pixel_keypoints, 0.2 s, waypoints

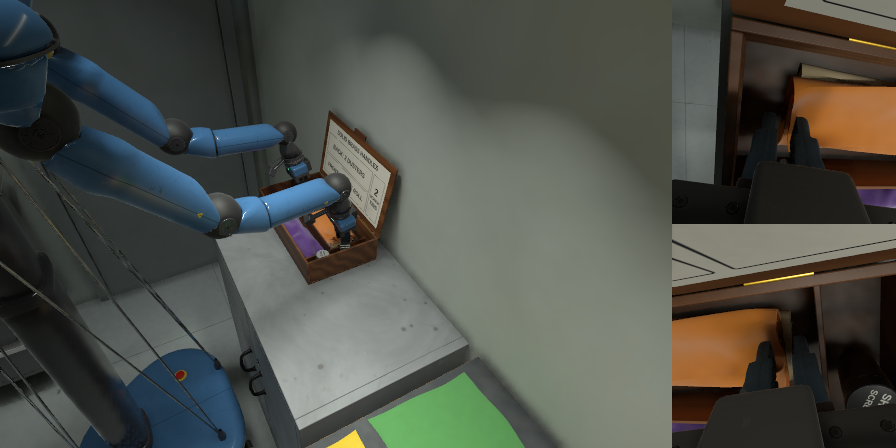R 21 39 1244, 9 59 80, 48 68 -56, 19. L -105 -103 1409, 23 78 58, 43 46 -78, 16. Base. Camera 880, 0 -76 -65

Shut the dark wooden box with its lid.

R503478493502507496510524492 L457403496470453493465446499 B500500500
